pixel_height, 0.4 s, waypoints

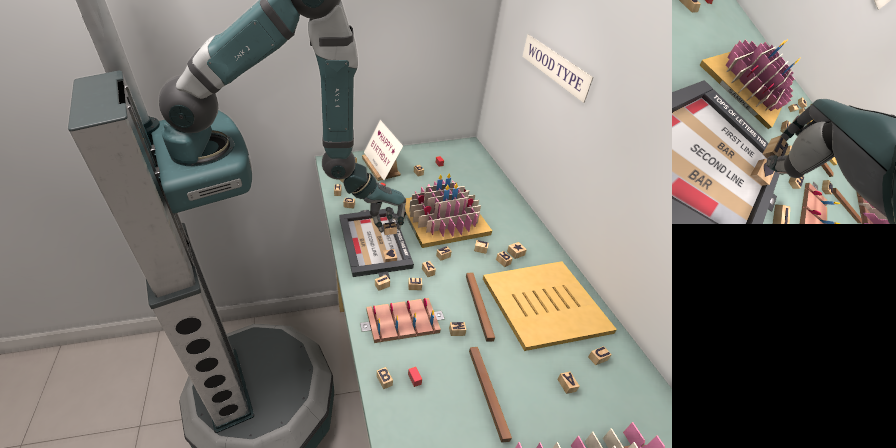R 100 732 818, 6 99 -13, 99 -4 15, 15, tips 15 26 124, 15 67 125, 6 45 63. Base. Camera 824, -4 66 75, 100 5 0

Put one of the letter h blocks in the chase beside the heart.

R388233067500500500485t501519495i503484495m500500500 B500500500
